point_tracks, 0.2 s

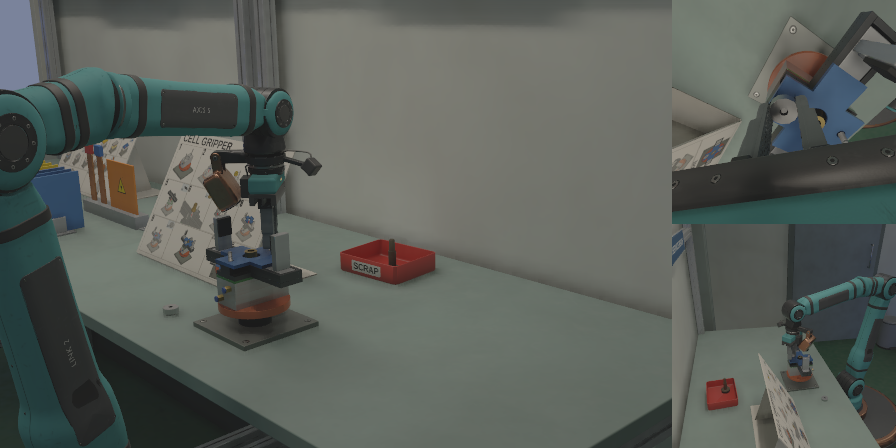R -116 26 1566, 3 97 26, -8 26 -96, 27. Camera 584, -4 -96 -26
0: (265.6, 171.0, 1.535)
1: (271.4, 234.2, 1.589)
2: (267.2, 241.6, 1.544)

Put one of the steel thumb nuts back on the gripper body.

0: (266.0, 171.0, 1.535)
1: (273.5, 236.5, 1.574)
2: (265.7, 239.2, 1.558)
